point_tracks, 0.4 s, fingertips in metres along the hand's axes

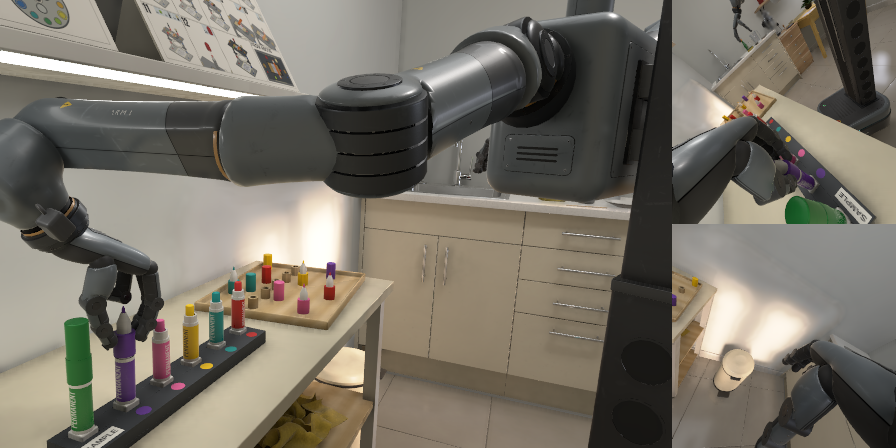R 442 -147 1301, -4 98 19, -70 -16 70, 96, tips 17 -13 122, 29 106 123, 6 107 125, -18 107 121. L -252 128 567, -4 98 18, -58 12 -81, 18, tips 17 -30 123, 25 -64 124, 6 -64 124, -13 -42 57. Base. Camera 358, 4 -98 -18
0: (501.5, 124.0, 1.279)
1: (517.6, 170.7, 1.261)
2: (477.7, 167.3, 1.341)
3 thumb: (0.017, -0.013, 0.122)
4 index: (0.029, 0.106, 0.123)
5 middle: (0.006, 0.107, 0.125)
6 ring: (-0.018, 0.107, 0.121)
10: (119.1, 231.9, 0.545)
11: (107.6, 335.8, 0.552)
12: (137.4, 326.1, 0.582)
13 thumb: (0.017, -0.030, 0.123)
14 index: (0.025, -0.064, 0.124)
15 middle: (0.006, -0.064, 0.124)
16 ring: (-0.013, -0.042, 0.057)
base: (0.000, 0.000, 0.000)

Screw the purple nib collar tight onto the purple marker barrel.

0: (501.8, 124.0, 1.278)
1: (517.8, 170.7, 1.261)
2: (477.9, 167.3, 1.341)
10: (119.5, 231.7, 0.546)
11: (116.5, 338.5, 0.545)
12: (130.5, 323.6, 0.588)
13 thumb: (0.016, -0.026, 0.123)
14 index: (0.025, -0.068, 0.124)
15 middle: (0.006, -0.067, 0.124)
